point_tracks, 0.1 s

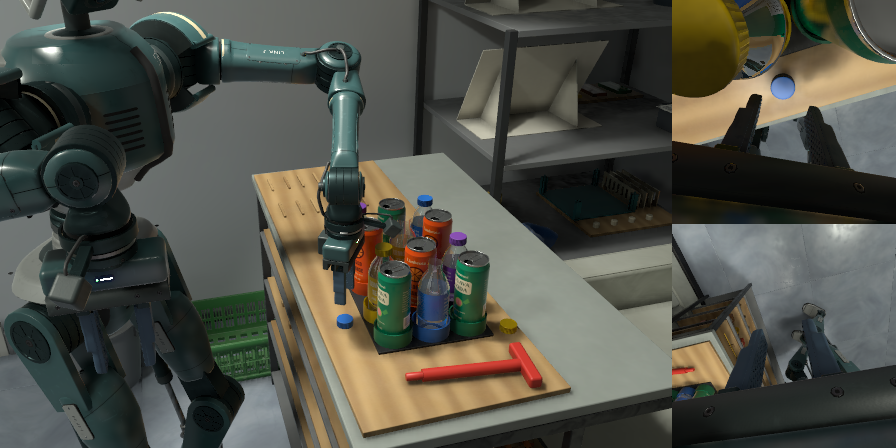R -216 134 680, 2 89 46, -97 13 -20, 36. L 16 122 1219, 1 89 46, -29 45 -85, 44. Base. Camera 763, -2 -89 -46
0: (102.5, 252.7, 0.625)
1: (152.2, 349.5, 0.686)
2: (95.2, 358.5, 0.675)
10: (343.2, 231.7, 1.164)
11: (338.8, 298.6, 1.192)
12: (348.5, 280.1, 1.246)
base: (0.000, 0.000, 0.000)

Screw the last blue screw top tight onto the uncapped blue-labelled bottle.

0: (102.5, 253.0, 0.625)
1: (152.2, 349.7, 0.686)
2: (95.3, 358.7, 0.675)
10: (343.5, 238.4, 1.171)
11: (339.1, 304.8, 1.199)
12: (348.8, 286.1, 1.254)
